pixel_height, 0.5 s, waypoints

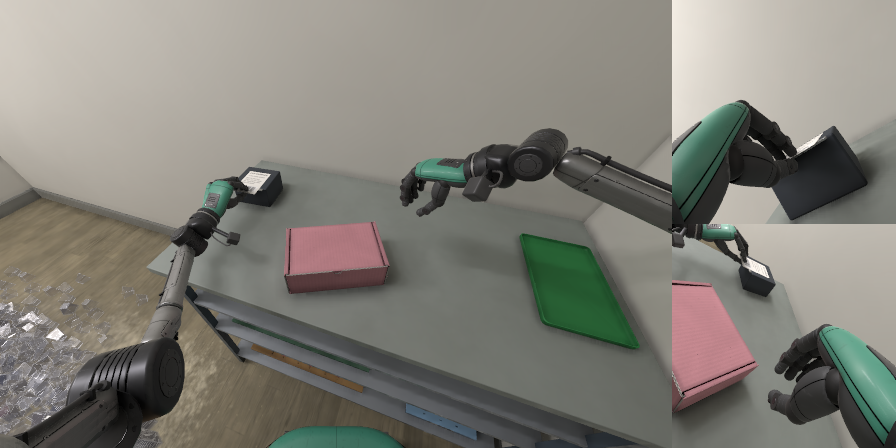R 165 335 395, -13 98 15, -65 -20 74, 20, tips 15 30 124, 21 64 125, 4 64 125, -13 65 122, -28 67 109. L -283 453 602, 22 50 84, -13 86 -49, 1, tips 15 -38 125, 21 -54 126, 4 -54 126, -13 -51 122, -28 -52 110. Base. Head 0 40. Camera 533, 0 70 71, 100 0 0

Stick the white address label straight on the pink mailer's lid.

R413204198500500500499t500500500i500500500m500500500r500500500l500501500 L242190079500500500499t502485493i499508496m500505498r501504499l500501500 B500500500 E501500
